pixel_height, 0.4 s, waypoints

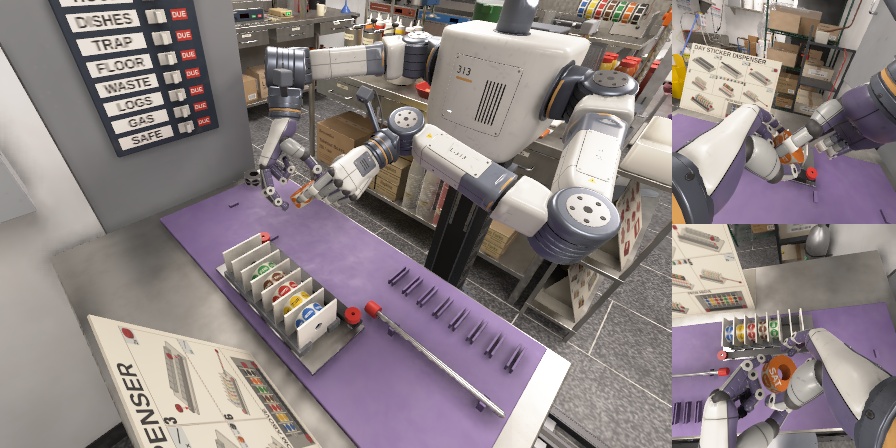R -54 366 526, 59 74 -32, -81 49 -33, 74, tips 15 1 124, 24 90 126, 6 90 126, -10 40 59, -22 39 53. L -40 366 525, -77 64 8, 26 19 95, 34, tips 15 -12 125, 15 -79 125, 6 -44 65, -10 -40 58, -21 -40 53. Base. Camera 568, 2 65 76, 100 -4 0

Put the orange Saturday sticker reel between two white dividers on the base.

R288174225500499502498t500501500m501500500r500500504l501499505 L306191201499502497485t501487499i501514498m500499497r499498498l500499499 B500500500
